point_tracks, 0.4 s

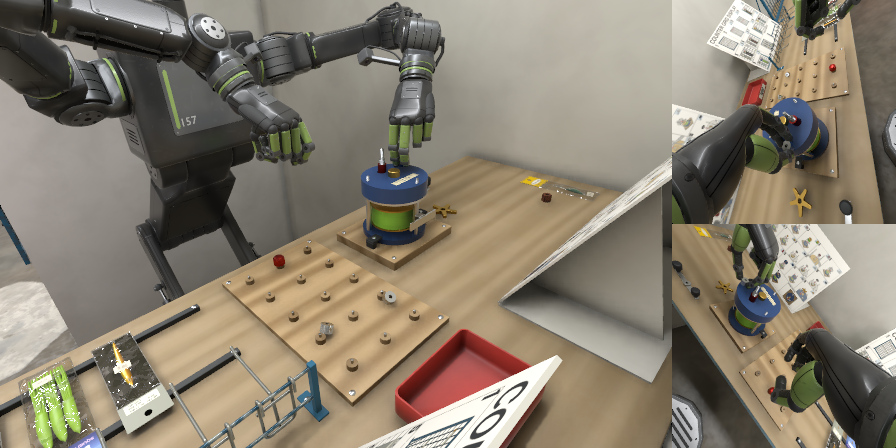R -88 -98 662, 6 86 50, 91 15 -37, 13, tips 18 27 106, 18 67 108, 6 43 74, -10 40 66, -22 39 60. L 125 -126 737, 7 87 49, 28 -49 82, 9, tips 14 -35 124, 24 -60 125, 6 -59 125, -10 -43 56, -22 -42 51. Base. Camera 408, -7 -87 -49
0: (273.4, 92.9, 0.602)
1: (275.0, 164.6, 0.668)
2: (292.0, 166.4, 0.655)
3: (0.018, 0.027, 0.106)
4: (0.018, 0.067, 0.108)
5: (0.006, 0.043, 0.074)
6: (-0.010, 0.040, 0.066)
7: (-0.022, 0.039, 0.060)
10: (402.2, 91.1, 0.678)
11: (402.1, 153.8, 0.749)
12: (399.9, 159.2, 0.725)
13: (0.014, -0.035, 0.124)
14: (0.024, -0.060, 0.125)
15: (0.006, -0.059, 0.125)
16: (-0.010, -0.043, 0.056)
17: (-0.022, -0.042, 0.051)
base: (0.000, 0.000, 0.000)

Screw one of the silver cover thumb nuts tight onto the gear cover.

0: (273.3, 92.8, 0.602)
1: (274.9, 164.5, 0.668)
2: (292.0, 166.4, 0.655)
3: (0.018, 0.026, 0.106)
4: (0.017, 0.068, 0.108)
5: (0.006, 0.044, 0.074)
7: (-0.021, 0.039, 0.059)
10: (401.6, 88.3, 0.675)
11: (398.8, 150.8, 0.750)
12: (403.1, 157.4, 0.719)
13: (0.014, -0.031, 0.124)
14: (0.024, -0.064, 0.125)
15: (0.006, -0.062, 0.125)
16: (-0.010, -0.042, 0.057)
